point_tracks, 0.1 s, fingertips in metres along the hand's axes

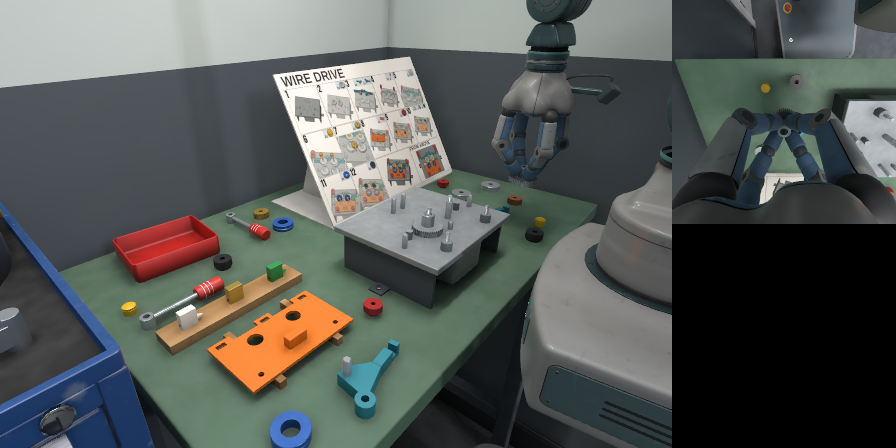R 331 -101 727, 2 89 46, -100 2 -1, 12, tips 0 -16 158, 16 0 158, 0 15 157, -15 0 158. Base. Camera 364, -1 -89 -45
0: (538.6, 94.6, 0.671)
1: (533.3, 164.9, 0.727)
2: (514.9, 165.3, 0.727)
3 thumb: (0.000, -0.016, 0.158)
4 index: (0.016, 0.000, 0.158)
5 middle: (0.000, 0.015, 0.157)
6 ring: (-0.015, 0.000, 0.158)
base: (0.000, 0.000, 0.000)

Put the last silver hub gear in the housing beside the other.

0: (517.3, 86.8, 0.634)
1: (509.7, 161.9, 0.689)
2: (497.7, 162.1, 0.689)
3 thumb: (0.000, -0.003, 0.151)
4 index: (-0.004, 0.000, 0.147)
5 middle: (0.000, -0.003, 0.147)
6 ring: (0.004, 0.000, 0.147)
